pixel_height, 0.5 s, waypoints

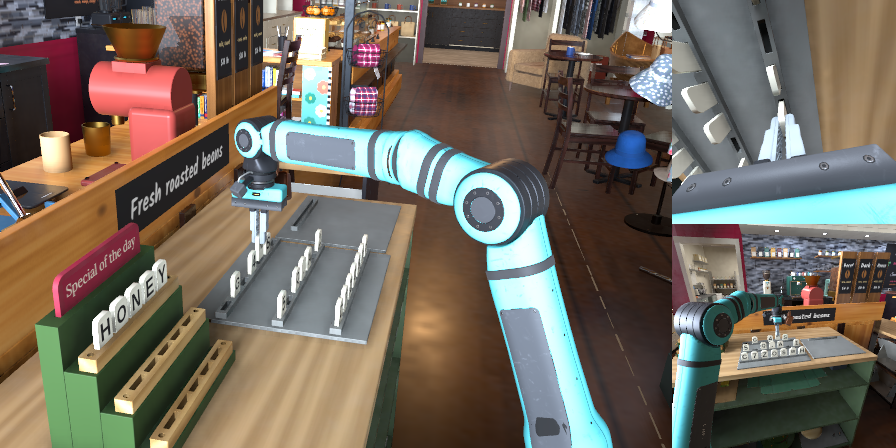R -143 547 1306, 0 100 -1, -98 0 19, 7. Base. Camera 624, 2 36 93, 100 -5 0

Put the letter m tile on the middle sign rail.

R250210161501500500493 B500500500
